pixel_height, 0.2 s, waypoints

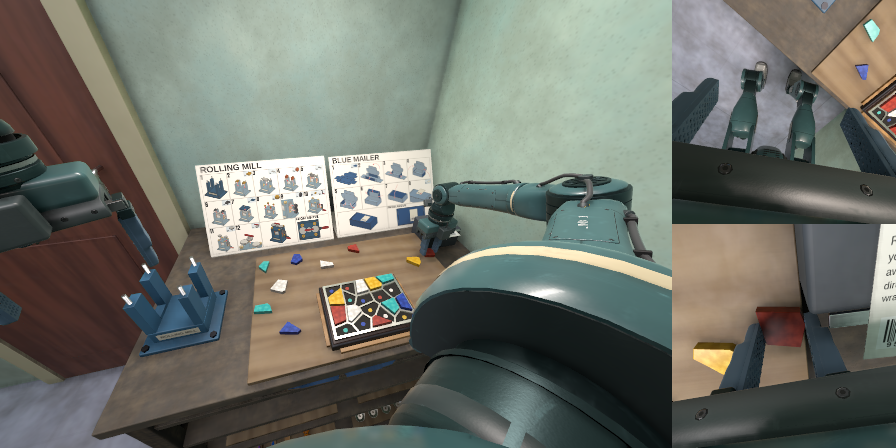R 311 499 565, 0 100 0, 95 0 32, 36. L -286 198 174, 0 100 0, 75 0 66, 110. Base. Head -41 35. Camera 534, 0 57 82, 100 0 0

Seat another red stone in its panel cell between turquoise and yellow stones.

R428248037500499500464 B500500500
